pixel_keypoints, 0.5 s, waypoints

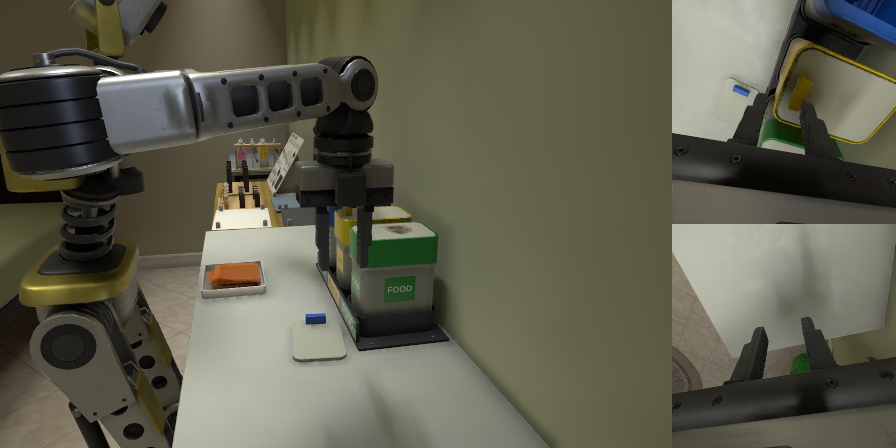R 9 43 601, 0 96 27, 98 -6 19, 38. L 13 -56 1003, 0 96 28, 94 -9 33, 38. Base. Camera 457, 0 -96 -27

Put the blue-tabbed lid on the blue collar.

R507407500 L490392456501477467479485447 B500500500
